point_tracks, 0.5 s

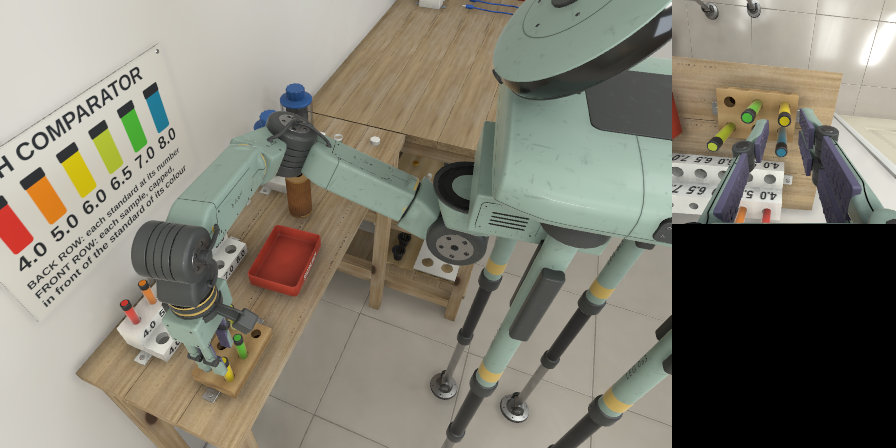R -185 199 700, 2 68 73, -31 70 -64, 33. Base. Camera 767, -1 -68 -73
0: (198.5, 308.8, 0.612)
1: (225.1, 335.4, 0.717)
2: (208.9, 365.2, 0.683)
base: (0.000, 0.000, 0.000)

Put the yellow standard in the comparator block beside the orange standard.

0: (204.3, 322.1, 0.638)
1: (229.2, 346.0, 0.743)
2: (213.7, 375.2, 0.709)
